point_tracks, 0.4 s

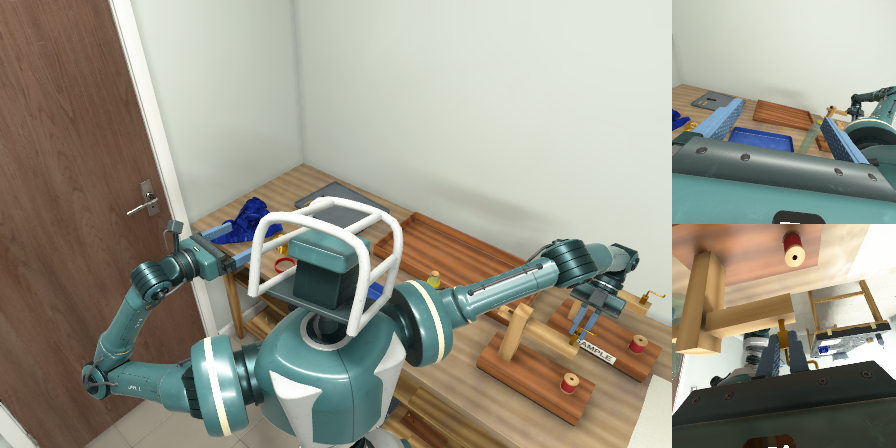R 596 267 1092, -47 88 6, 75 43 -50, 13. L -209 32 980, 71 -37 59, 70 37 -61, 110. Base. Camera 1944, -1 -80 -61
0: (601.2, 289.0, 1.084)
1: (569.9, 327.8, 1.100)
2: (583.6, 335.2, 1.084)
10: (191.6, 260.7, 0.909)
11: (258.2, 249.8, 0.941)
12: (224.5, 226.5, 1.019)
base: (0.000, 0.000, 0.000)

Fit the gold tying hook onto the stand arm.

0: (598.1, 294.2, 1.097)
1: (569.8, 334.0, 1.109)
2: (578.0, 338.5, 1.099)
10: (191.7, 260.7, 0.909)
11: (258.3, 249.8, 0.941)
12: (224.6, 226.5, 1.020)
